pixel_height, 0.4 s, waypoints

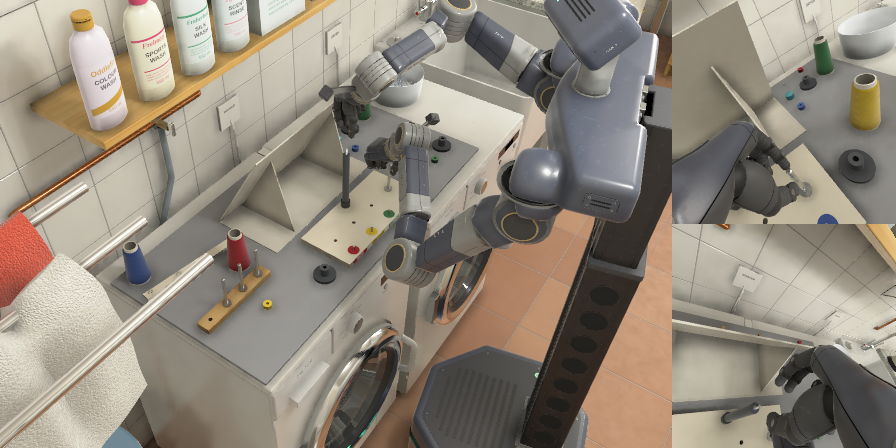R 27 951 1304, 1 100 0, -38 1 92, 32, tips 15 24 125, 24 70 126, 6 71 126, -10 40 66, -21 39 60. L 138 1126 1366, 15 97 18, 69 3 -72, 8, tips 15 -31 124, 15 -63 126, 7 -44 70, -10 -41 63, -22 -40 56. Base. Camera 1229, 0 70 72, 100 0 0

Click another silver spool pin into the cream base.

R346126278500500500500t500499500i500500500m500500500r500500500l500500500 L385165134500498501500t500500500i500500500m499500503r500500503l500500502 B500500500
